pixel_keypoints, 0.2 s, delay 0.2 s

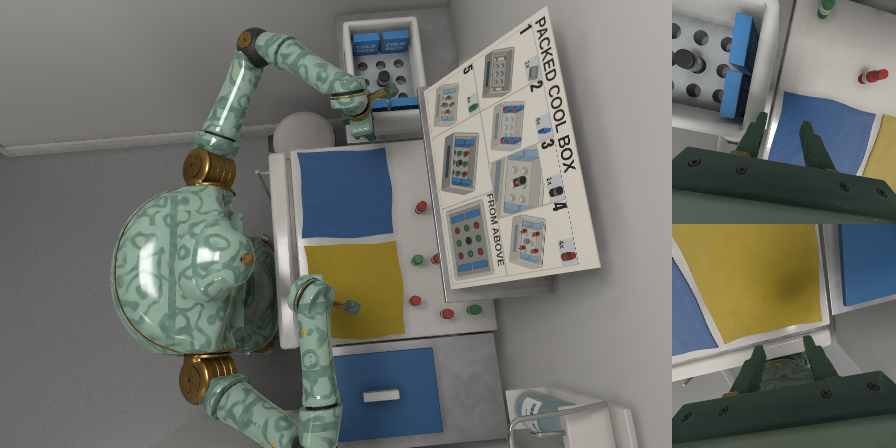R -48 186 1111, 0 21 98, 5 98 -21, 50. L 87 -244 1191, 30 16 94, 9 98 -20, 44. Base. Camera 1277, 0 -21 -98

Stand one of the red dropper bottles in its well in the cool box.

R477613500478594500479639500 L523381506535421506533386506 B500500500
